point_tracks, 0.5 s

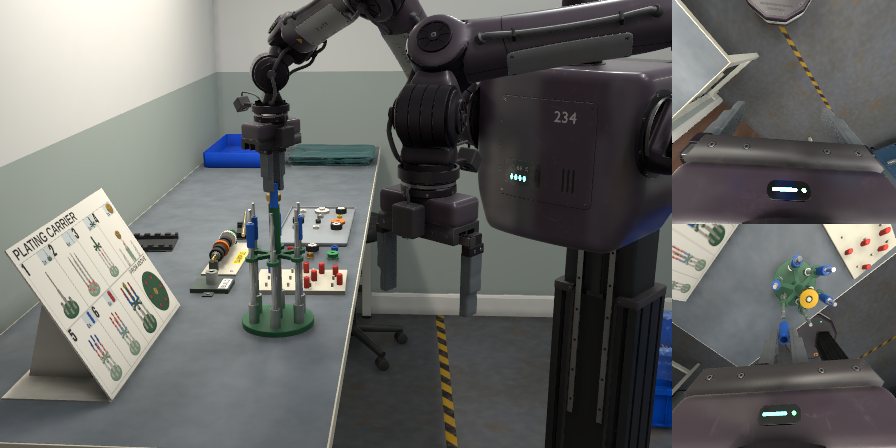R -117 -74 1512, 1 96 28, 66 -22 72, 15. L 107 80 948, 2 96 28, 70 19 -69, 110. Base. Camera 659, -1 -96 -28
0: (270.1, 120.0, 1.478)
1: (265.8, 185.4, 1.499)
2: (279.1, 181.9, 1.524)
10: (427.1, 191.7, 0.915)
11: (470.5, 305.0, 0.903)
12: (384.7, 277.5, 0.993)
base: (0.000, 0.000, 0.000)

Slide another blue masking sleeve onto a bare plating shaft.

0: (268.4, 123.5, 1.483)
1: (267.0, 187.9, 1.510)
2: (274.6, 185.9, 1.524)
10: (427.3, 191.9, 0.915)
11: (470.5, 305.2, 0.903)
12: (384.7, 277.6, 0.993)
